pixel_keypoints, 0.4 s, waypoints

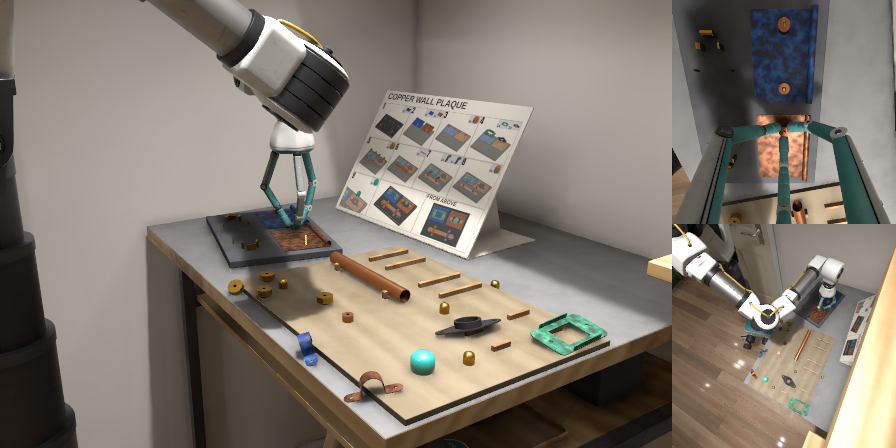R -82 -2 1265, 1 96 29, 98 5 -19, 11, tips 0 -12 199, 10 6 199, -11 6 199. Base. Camera 406, -1 -96 -29

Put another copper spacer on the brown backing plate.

R456413502448500502466502501t500496500i503502500m497501500 B500500500
